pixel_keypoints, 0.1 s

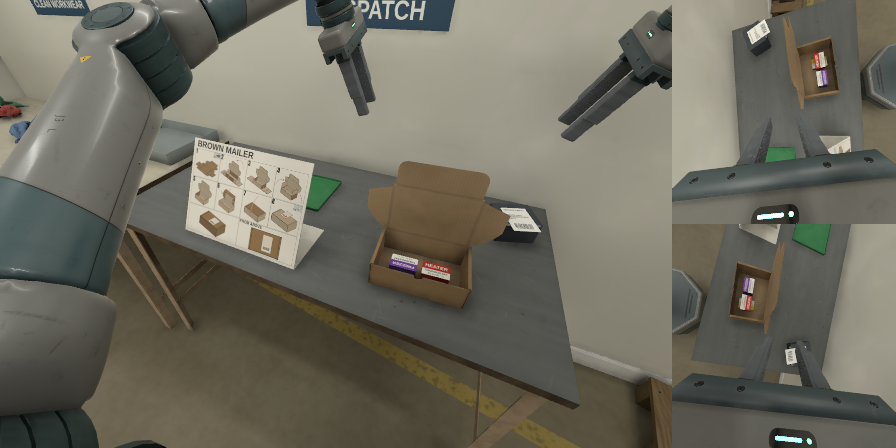R 443 -187 534, -22 51 83, 34 -76 55, 44. L 68 -275 641, 37 64 67, -34 77 -55, 45. Base. Head 20 39. Camera 612, 0 -77 -63

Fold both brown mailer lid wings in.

R790290543 L511261534 B500500500
